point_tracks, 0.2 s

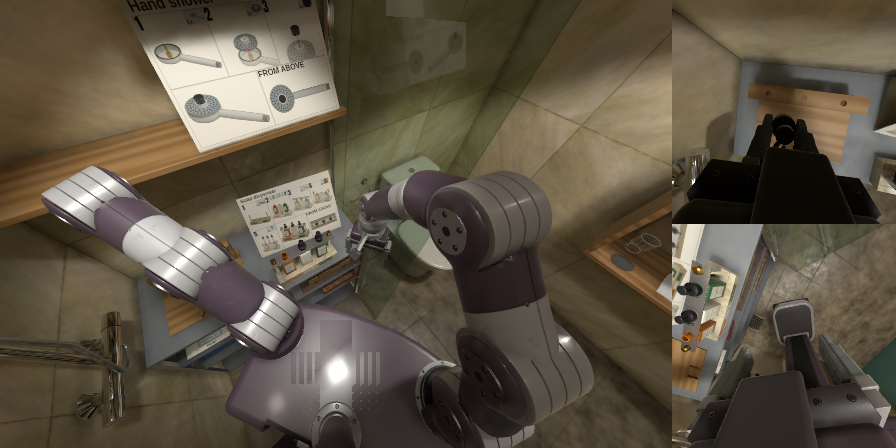R 91 89 686, 0 58 81, 94 28 -20, 94. L -600 98 757, -34 36 87, 85 -27 45, 32. Base. Camera 964, 0 -58 -81
0: (369.5, 230.3, 0.588)
1: (346.9, 246.5, 0.697)
2: (382.9, 257.9, 0.674)
10: (143.1, 241.7, 0.653)
11: (166.6, 249.6, 0.769)
12: (148.0, 254.7, 0.746)
base: (0.000, 0.000, 0.000)

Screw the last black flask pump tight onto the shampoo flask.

0: (369.8, 230.3, 0.588)
1: (347.1, 246.4, 0.697)
2: (383.0, 257.9, 0.674)
10: (163.5, 236.8, 0.649)
11: (183.4, 246.1, 0.763)
12: (168.9, 249.8, 0.746)
